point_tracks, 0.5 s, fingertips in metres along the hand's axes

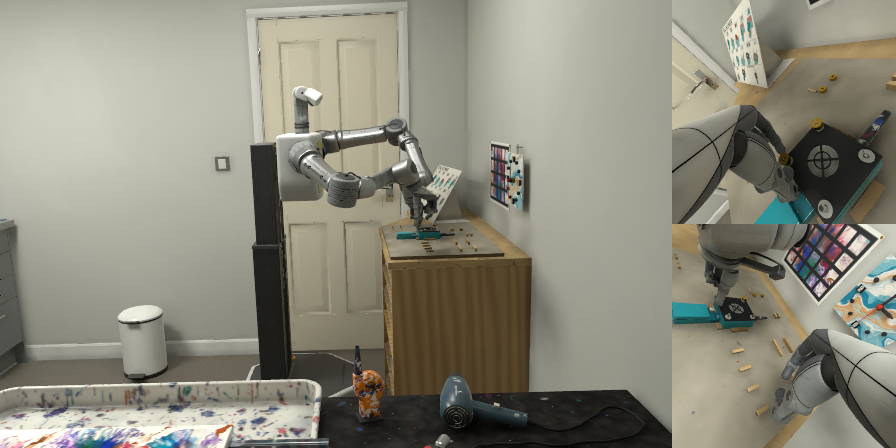R 350 -18 2268, 4 98 18, 83 -14 54, 6, tips 17 35 122, 18 67 124, 7 47 80, -10 44 71. L 369 9 2562, 5 98 18, -33 19 -93, 10, tips 17 -32 122, 18 -70 124, 7 -47 80, -11 -43 71. Base. Camera 1437, -4 -98 -18
0: (422.9, 188.3, 2.246)
1: (420.9, 218.8, 2.261)
2: (425.8, 217.9, 2.275)
3 thumb: (0.017, 0.035, 0.122)
4 index: (0.018, 0.067, 0.124)
5 middle: (0.007, 0.047, 0.080)
6 ring: (-0.010, 0.044, 0.071)
10: (416.8, 198.5, 2.540)
11: (416.8, 225.6, 2.548)
12: (418.1, 224.3, 2.576)
13 thumb: (0.017, -0.032, 0.122)
14 index: (0.018, -0.070, 0.124)
15 middle: (0.007, -0.047, 0.080)
16 ring: (-0.011, -0.043, 0.071)
base: (0.000, 0.000, 0.000)

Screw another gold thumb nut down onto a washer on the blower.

0: (423.0, 188.3, 2.246)
1: (420.9, 218.8, 2.261)
2: (425.8, 218.0, 2.275)
10: (417.5, 198.6, 2.538)
11: (420.8, 225.5, 2.549)
12: (415.4, 224.8, 2.571)
13 thumb: (0.017, -0.033, 0.122)
15 middle: (0.006, -0.047, 0.079)
